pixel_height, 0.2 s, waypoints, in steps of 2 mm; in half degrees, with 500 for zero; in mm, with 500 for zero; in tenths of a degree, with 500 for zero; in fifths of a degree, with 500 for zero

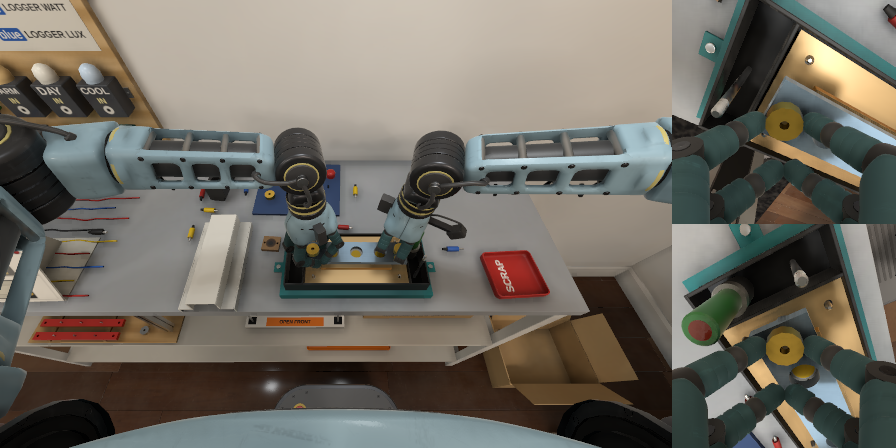R 112 474 281, -9 99 5, -42 0 -91, 23, tips 19 -19 130, 19 20 131, -19 8 127, -19 -7 127. L -38 474 257, 5 99 -9, 88 0 48, 23, tips 18 20 131, 19 -20 131, -19 -7 127, -19 7 127. Base. Head 0 55. Camera 1362, 0 82 57, 100 0 0

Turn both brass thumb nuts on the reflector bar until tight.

R392247445500441500505t500497500i500502500m500504500r500496500 L319250445501441500505t500503500i500498500m500498500r500504500 B500500500
